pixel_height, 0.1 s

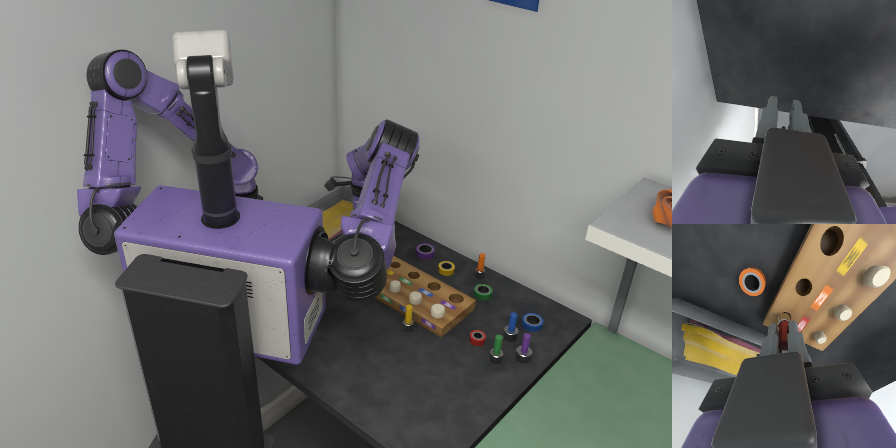R 55 1076 1511, 0 100 0, -8 0 -100, 15. L -226 991 1351, 0 100 0, 71 0 -70, 20. Base. Camera 1159, -1 57 82, 100 2 0

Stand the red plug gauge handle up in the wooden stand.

R362232076500500500493 L247241168
